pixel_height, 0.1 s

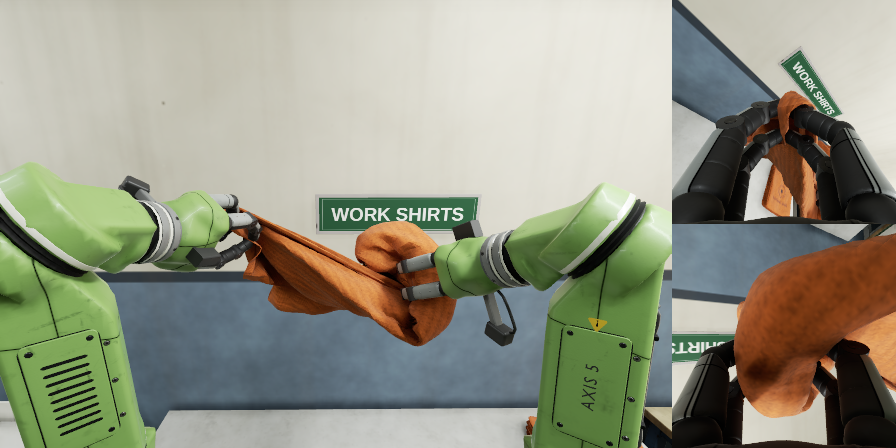R 125 198 442, -38 49 79, -90 0 -43, 11, tips 19 -12 145, 18 15 145, -18 11 146, -18 -14 146. L -142 124 440, 25 26 93, 64 -77 5, 0, tips 19 5 147, 18 -5 147, -18 -7 148, -18 7 148. Base. Head 0 14. Camera 877, 0 25 97, 100 0 0

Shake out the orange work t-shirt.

R419281671499501498489t500530482i500459473m500458470r500542470 L236225761500498496500t499467477i500545464m500548460r500453461 B500500500 E500501
